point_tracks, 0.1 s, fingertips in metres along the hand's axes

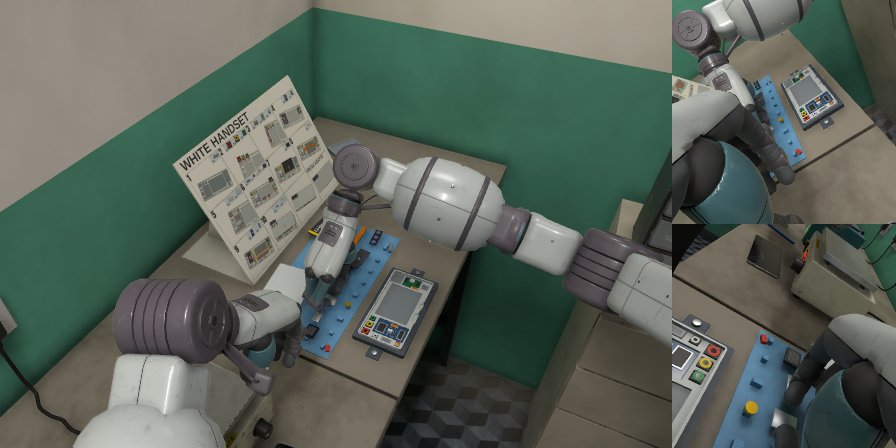R -12 141 1013, -4 79 62, -54 51 -67, 8, tips 24 38 133, 26 79 136, 9 54 93. L -84 197 735, 0 75 66, -45 59 -67, 30, tips 21 -33 153, 30 -83 155, 6 -83 154. Base. Camera 786, 0 -75 -66
0: (330.6, 249.8, 0.939)
1: (332.7, 293.6, 1.023)
2: (324.5, 302.5, 1.004)
3 thumb: (0.024, 0.038, 0.133)
4 index: (0.026, 0.079, 0.136)
5 middle: (0.009, 0.054, 0.093)
10: (265.3, 310.9, 0.656)
11: (263.0, 382.2, 0.718)
12: (282.5, 353.8, 0.752)
13 thumb: (0.021, -0.033, 0.153)
14 index: (0.030, -0.083, 0.155)
15 middle: (0.006, -0.083, 0.154)
base: (0.000, 0.000, 0.000)

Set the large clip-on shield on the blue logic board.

0: (331.0, 251.3, 0.941)
1: (333.1, 294.8, 1.025)
2: (324.9, 303.8, 1.006)
10: (265.4, 310.8, 0.656)
11: (263.1, 382.0, 0.718)
12: (282.5, 353.7, 0.752)
14 index: (0.030, -0.083, 0.154)
